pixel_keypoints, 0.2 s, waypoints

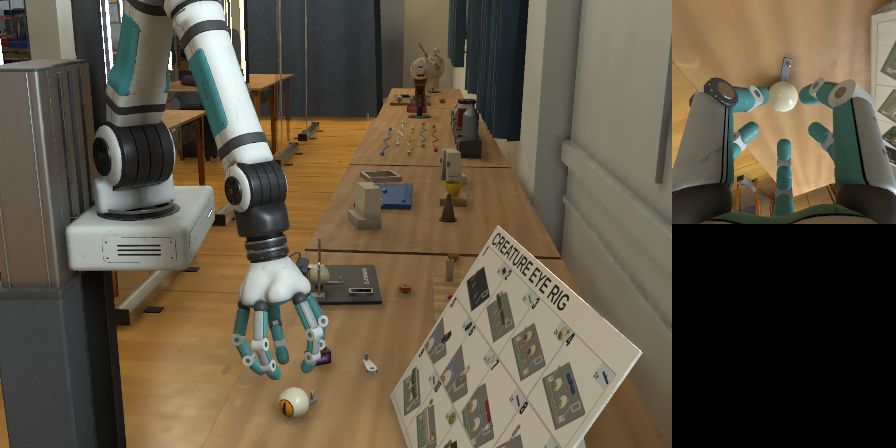R -70 195 1070, 16 98 8, 22 4 -97, 59, tips 0 -38 147, 36 -11 147, 22 31 147, -22 30 146, -36 -12 147. Base. Camera 551, 0 -96 -26

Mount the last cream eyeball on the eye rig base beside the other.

R438583499447695500456715500t500500499i500500500m500500499r500500500l500500500 B500500500
